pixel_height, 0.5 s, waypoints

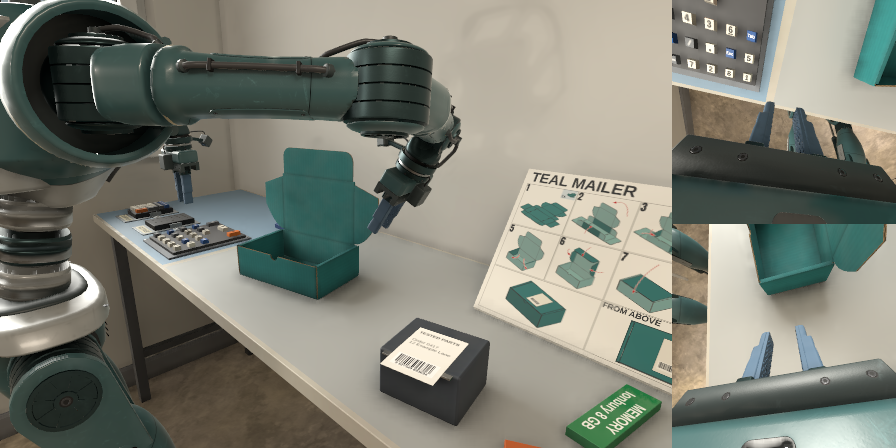R 80 241 793, -41 87 29, 60 1 80, 30. L -383 249 1070, 1 100 1, 67 0 -75, 26. Base. Camera 422, -1 29 96, 100 2 0

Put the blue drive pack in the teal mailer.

R380222180500500500500 L184197172 B545497496
